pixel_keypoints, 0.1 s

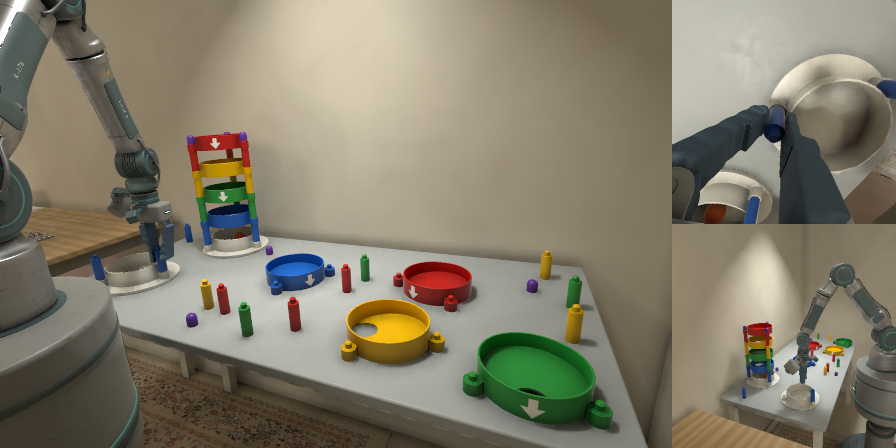R -472 87 984, 6 96 29, -95 -3 31, 20. Base. Camera 397, -6 -96 -28

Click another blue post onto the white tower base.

R314482501325547504319547498 B500500500
